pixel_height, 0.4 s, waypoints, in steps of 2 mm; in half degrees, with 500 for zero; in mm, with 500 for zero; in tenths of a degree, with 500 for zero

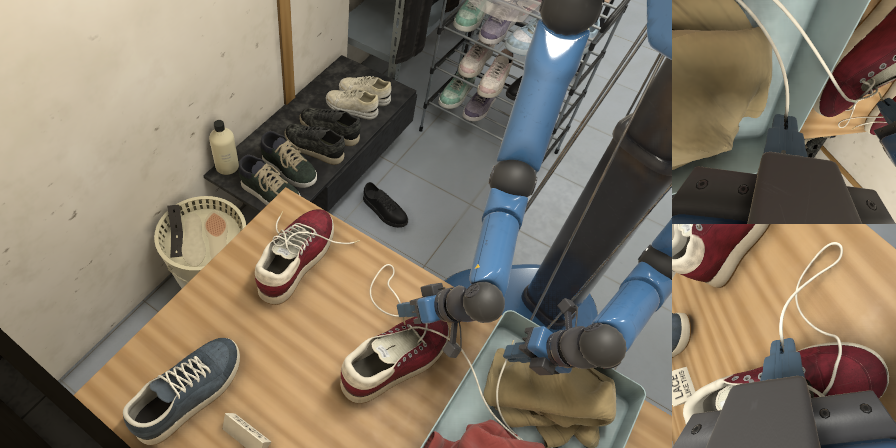R 170 1129 594, -55 77 33, 81 39 45, 3. L 387 1130 495, -43 85 30, -79 -52 34, 3. Base. Camera 2039, 1 81 59, 100 -2 0

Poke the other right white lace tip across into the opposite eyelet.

R405310455518509511497 L512352455500500500498 B500500500
